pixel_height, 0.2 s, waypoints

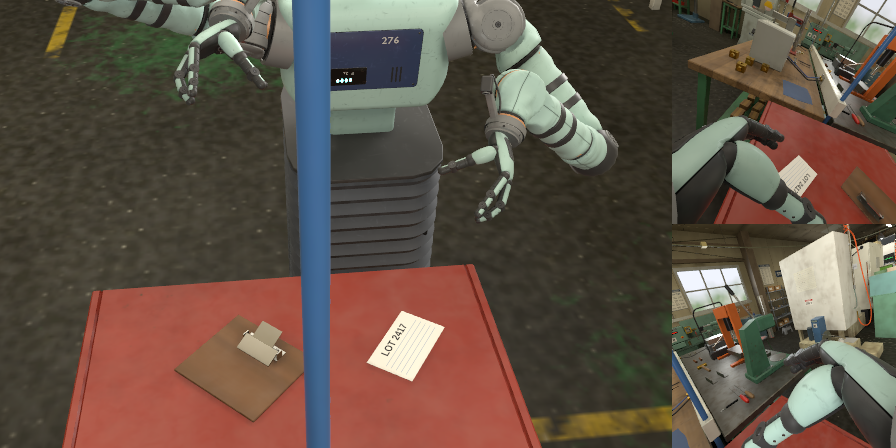R -143 502 914, 39 46 -80, -87 -11 -49, 81, tips 13 -10 103, 18 89 104, 3 90 105. L 198 709 965, -83 43 -36, -49 -23 84, 81, tips 13 10 103, 18 -89 104, 3 -89 105. Camera 909, 0 63 78, 100 0 0

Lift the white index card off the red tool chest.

R225087407500500500500 L456195194503501500500
